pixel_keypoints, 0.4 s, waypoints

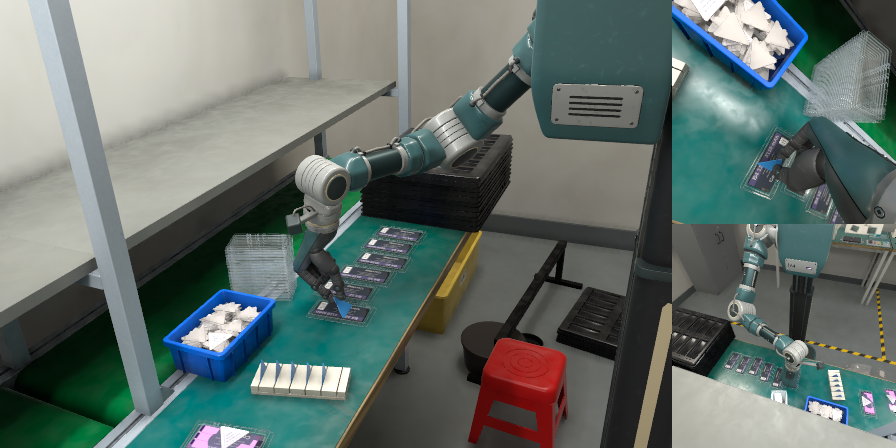R -3 130 1059, 52 83 19, -73 33 60, 1, tips 15 34 124, 16 56 127, 7 44 66, -10 42 58, -22 41 52. Base. Camera 598, -6 -91 -42

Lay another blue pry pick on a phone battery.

R456512497498590495486596499t500496500i499508499m500500506r500499506l500499506
